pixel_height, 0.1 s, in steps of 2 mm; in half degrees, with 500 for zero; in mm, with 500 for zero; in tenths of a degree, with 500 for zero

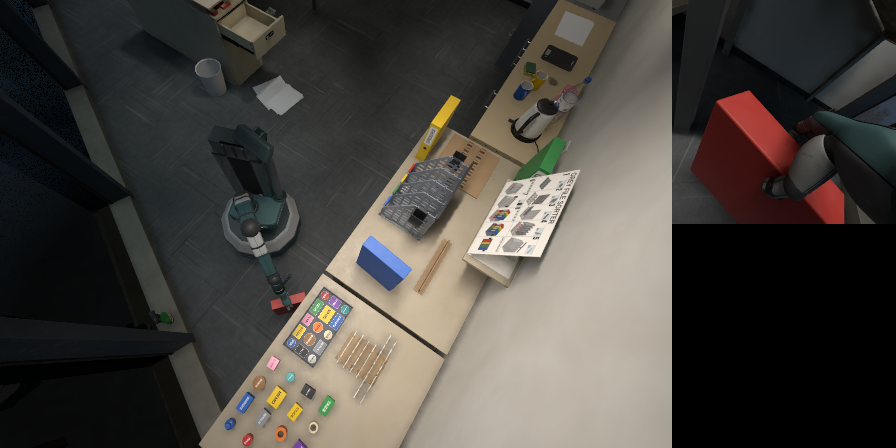R -240 1959 251, 0 100 0, 41 0 -91, 50, tips 16 15 125, 21 82 125, 4 80 125. Base. Camera 2286, 3 93 36, 100 -3 0

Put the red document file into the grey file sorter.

R287298171500499500485t501524495i499486498m500489497 B500500500
